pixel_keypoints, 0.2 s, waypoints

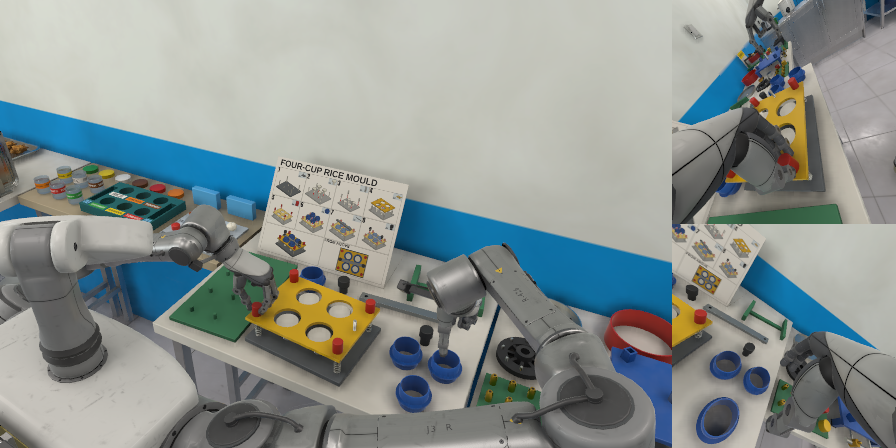R 228 222 1004, -3 85 52, 51 -44 74, 77, tips 11 5 134, 26 97 136, 7 98 135, -11 43 71. L -189 194 1183, -2 85 52, -100 -6 7, 12, tips 16 -36 133, 25 -65 135, 6 -64 135, -11 -47 60. Base. Camera 893, 3 -85 -52

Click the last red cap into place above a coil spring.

R621593500603687498620641502t500500500i500501500m500500500r500500500 L417567506416628505424628506t505458477i496525489m499523487r500500500 B500500500
